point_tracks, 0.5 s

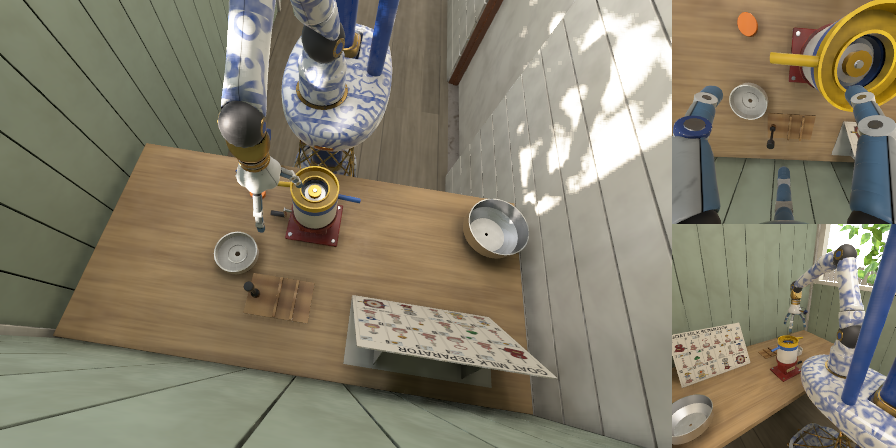R -164 -67 728, -5 38 92, 82 54 -17, 142, tips 0 -81 147, 71 40 147, -70 41 147. Base. Camera 942, 6 -39 -92
0: (256.7, 167.4, 0.618)
1: (239.8, 177.3, 0.743)
2: (293.1, 213.3, 0.714)
3: (0.000, -0.081, 0.147)
4: (0.071, 0.040, 0.147)
5: (-0.070, 0.041, 0.147)
base: (0.000, 0.000, 0.000)

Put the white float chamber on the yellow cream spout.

0: (221.8, 202.4, 0.670)
1: (211.1, 206.4, 0.795)
2: (259.8, 241.0, 0.767)
4: (0.070, 0.040, 0.147)
